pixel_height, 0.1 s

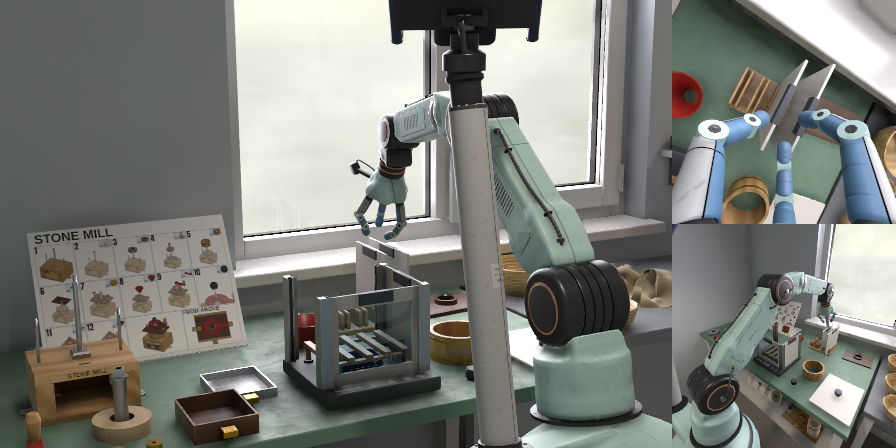R 86 434 2059, -17 90 40, 91 0 41, 38, tips 0 -27 147, 23 14 146, -23 14 146. Base. Camera 665, 0 20 98, 100 2 0

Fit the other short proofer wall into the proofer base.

R376232219501501500499t500500500i500500501m500500500 B500500500
